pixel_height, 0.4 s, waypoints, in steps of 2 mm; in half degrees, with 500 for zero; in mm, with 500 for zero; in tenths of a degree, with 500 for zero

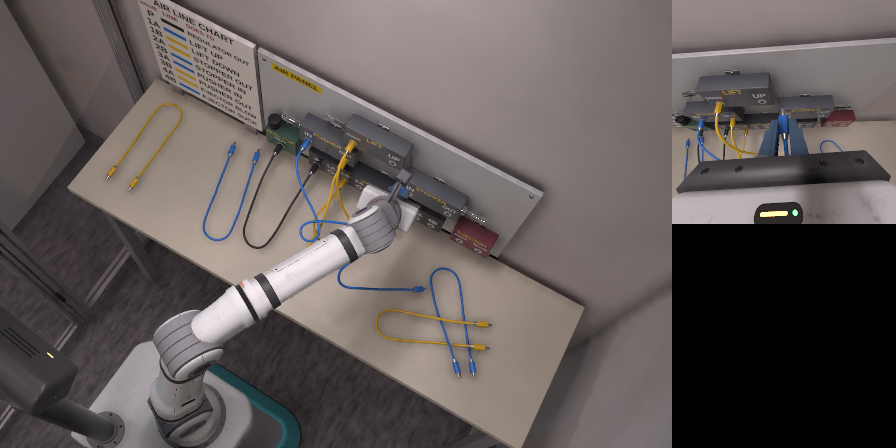R 182 1300 616, 33 68 65, 89 1 -46, 14. Base. Camera 2536, 4 92 39, 100 -4 0

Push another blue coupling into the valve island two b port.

R367213550486502507487 B500500500
